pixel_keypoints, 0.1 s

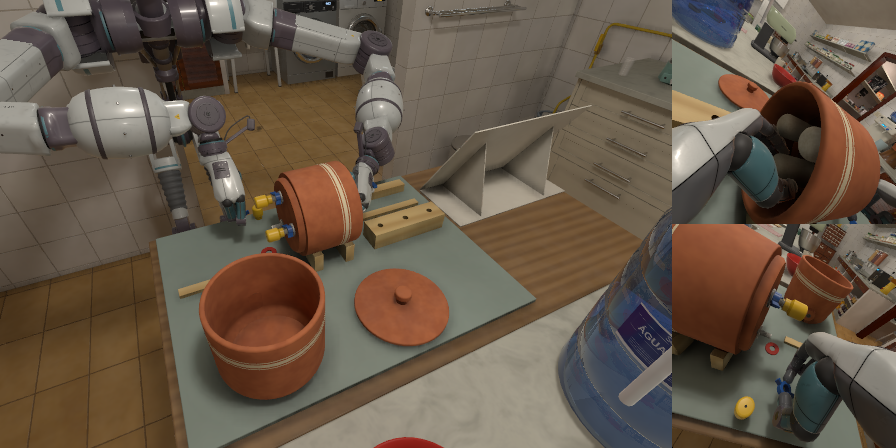R -244 -19 938, 1 67 74, 28 71 -65, 8, tips 24 37 133, 27 75 135, 9 56 79. L -32 -35 927, -86 50 -5, -43 -68 59, 41, tips 22 -28 153, 30 -88 154, 6 -90 154. Base. Camera 656, 2 -77 -64

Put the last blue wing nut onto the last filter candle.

R386443482404486489405494495t501507498i501494498m500500500 L527443501482469496490487505t504472492i499518495m500510497 B500500500
